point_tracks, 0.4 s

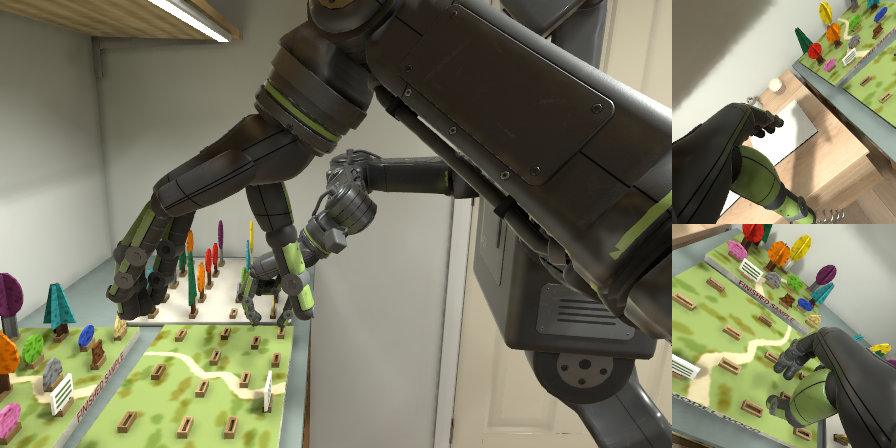R -108 152 786, -14 96 25, -99 -14 -2, 26, tips 15 26 125, 24 67 125, 7 67 126, -10 40 64, -21 39 59. L -82 55 358, -2 97 24, 99 5 -12, 96, tips 15 12 123, 21 -106 124, 4 -106 125, -13 -107 122, -28 -104 102. Base. Camera 1282, 2 -97 -24
0: (276.5, 246.6, 0.757)
1: (282.1, 318.7, 0.787)
2: (254.0, 314.8, 0.786)
3: (0.015, 0.026, 0.125)
4: (0.024, 0.067, 0.125)
5: (0.007, 0.067, 0.126)
6: (-0.010, 0.040, 0.064)
7: (-0.021, 0.039, 0.059)
10: (218.9, 132.3, 0.330)
11: (301.8, 302.9, 0.352)
12: (150.1, 291.9, 0.365)
13: (0.015, 0.012, 0.123)
14: (0.021, -0.106, 0.124)
15: (0.004, -0.106, 0.125)
16: (-0.013, -0.107, 0.122)
17: (-0.028, -0.104, 0.102)
base: (0.000, 0.000, 0.000)

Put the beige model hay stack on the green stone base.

0: (277.7, 230.8, 0.852)
1: (282.4, 295.7, 0.882)
2: (257.1, 292.3, 0.879)
3: (0.015, 0.026, 0.124)
4: (0.023, 0.068, 0.125)
5: (0.006, 0.068, 0.125)
6: (-0.010, 0.040, 0.066)
7: (-0.021, 0.039, 0.060)
10: (218.8, 133.1, 0.329)
11: (301.8, 303.8, 0.351)
12: (149.9, 292.9, 0.365)
